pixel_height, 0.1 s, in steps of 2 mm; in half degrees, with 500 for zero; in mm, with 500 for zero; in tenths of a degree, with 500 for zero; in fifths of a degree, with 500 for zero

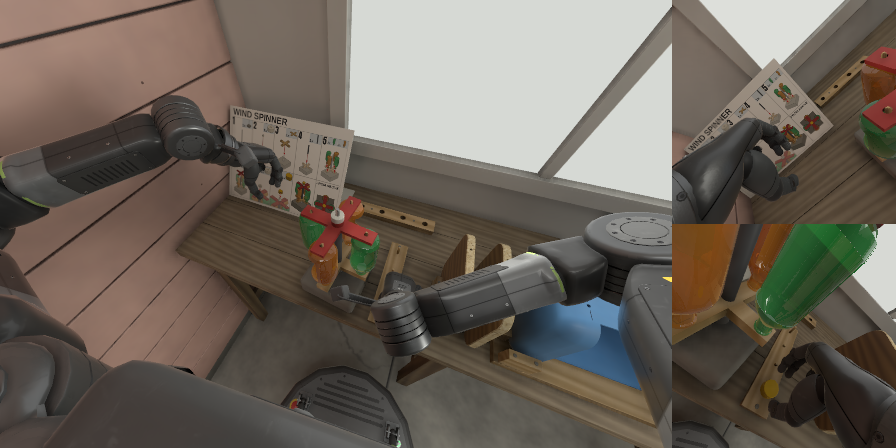R 114 553 210, 0 100 0, 37 0 93, 42, tips 15 18 124, 24 75 125, 7 75 125, -10 40 66, -22 39 59. L -168 384 424, 0 100 0, -51 0 -86, 36, tips 15 -21 124, 24 -73 126, 6 -72 125, -10 -40 66, -21 -39 60. Base. Head 16 48. Camera 1366, -1 78 63, 100 1 0

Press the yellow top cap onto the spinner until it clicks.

R385303401500500500501t500500500m500499500r500500499l501500500 L266187491t500500500i500500500m500500500r500500500l500500500 B500500500
